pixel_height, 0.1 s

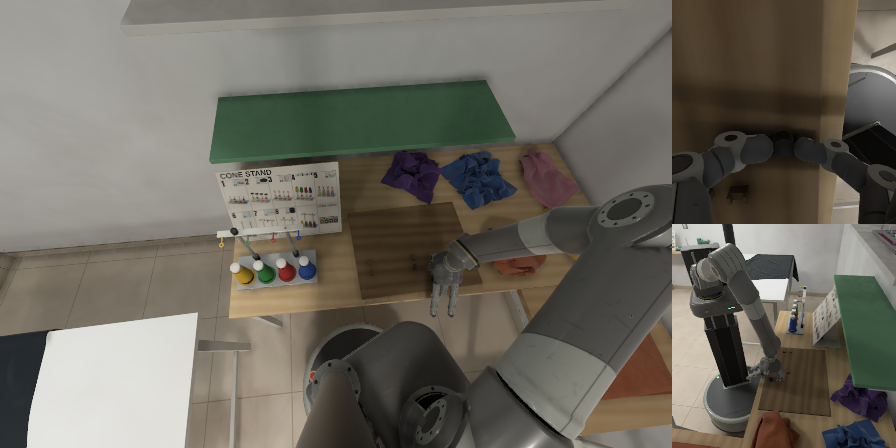R 368 961 238, 0 100 -4, 1 -4 -100, 18, tips 0 -22 158, 30 125 157, 0 19 160, -30 125 157. Base. Head 59 64. Camera 977, 0 90 44, 100 0 0

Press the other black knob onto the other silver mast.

R433278016500500500493t500502500i500500501m500496500r500500500 B500500500 E499500
